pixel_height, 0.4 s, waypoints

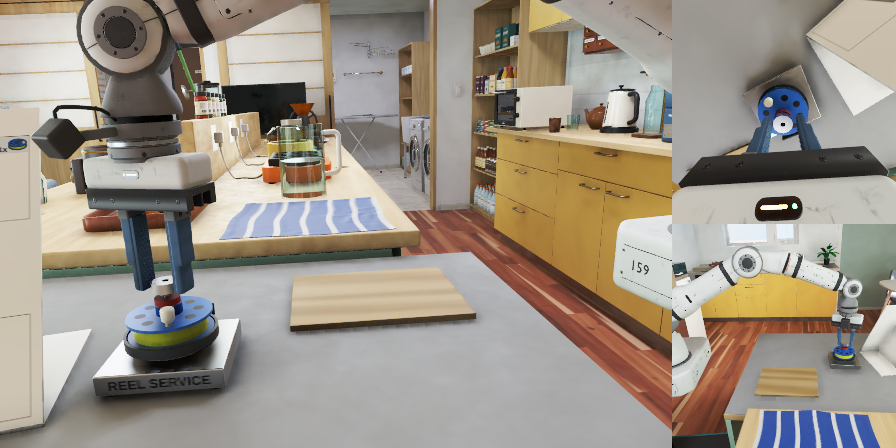R -178 159 452, 0 100 0, -95 0 31, 35. Base. Camera 255, -1 24 97, 100 5 0

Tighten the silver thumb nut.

R163277096500400500500 B500500500
